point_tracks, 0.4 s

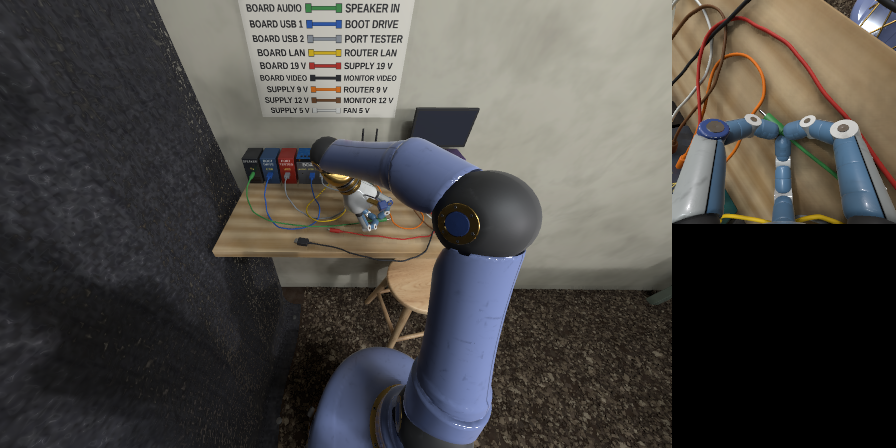R 116 -10 638, 54 55 64, -83 47 29, 7, tips 0 -15 132, 9 3 133, -9 4 132. Base. Head 0 44. Camera 440, 0 -72 -69
0: (355.7, 193.0, 0.561)
1: (380.0, 217.3, 0.634)
2: (371.7, 221.8, 0.642)
3: (0.000, -0.015, 0.132)
4: (0.009, 0.003, 0.133)
5: (-0.009, 0.004, 0.132)
base: (0.000, 0.000, 0.000)
head: (-0.001, 0.767)

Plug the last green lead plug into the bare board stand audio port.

0: (356.8, 190.6, 0.557)
1: (380.2, 216.0, 0.631)
2: (374.0, 219.4, 0.636)
3: (0.000, -0.012, 0.131)
4: (0.004, 0.002, 0.130)
5: (-0.004, 0.003, 0.129)
